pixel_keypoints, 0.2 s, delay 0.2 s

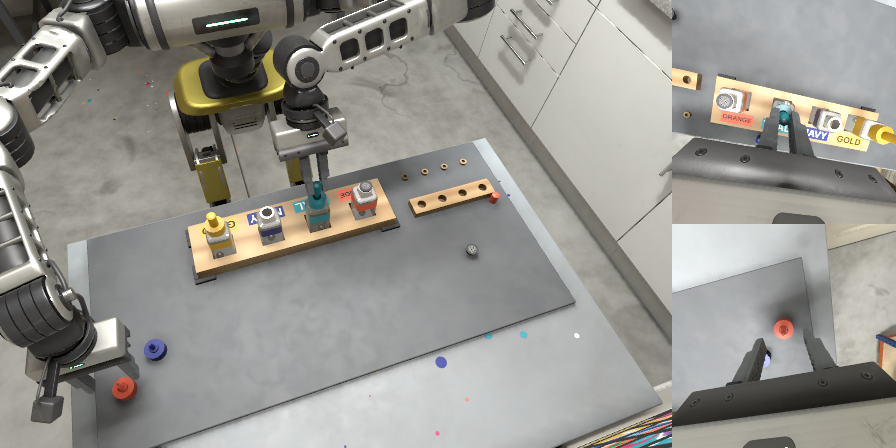R -332 227 669, 2 62 79, -95 26 -18, 52. L -33 -66 763, 9 76 64, -95 26 -18, 14. Base. Camera 763, 2 -53 -85

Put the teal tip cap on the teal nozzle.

R237677500 L472353513472450513488443512 B500500500
